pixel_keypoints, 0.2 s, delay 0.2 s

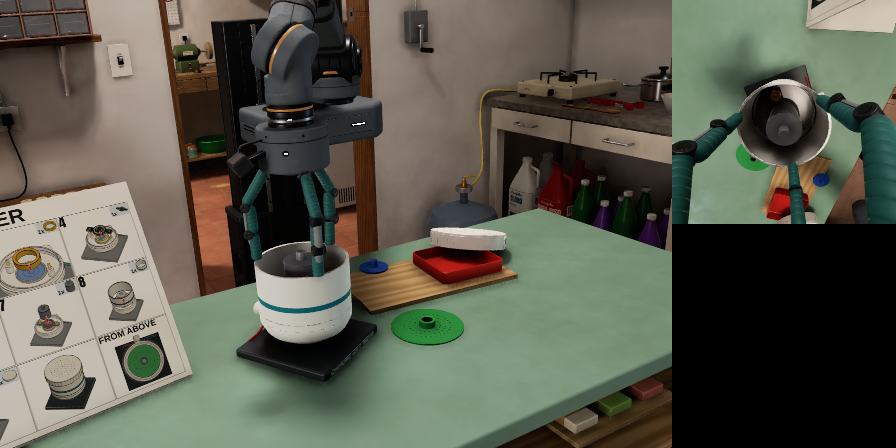R -50 49 930, 6 94 33, -99 1 14, 121. Camera 499, -6 -94 -33

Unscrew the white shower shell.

R459439502498536559429578443
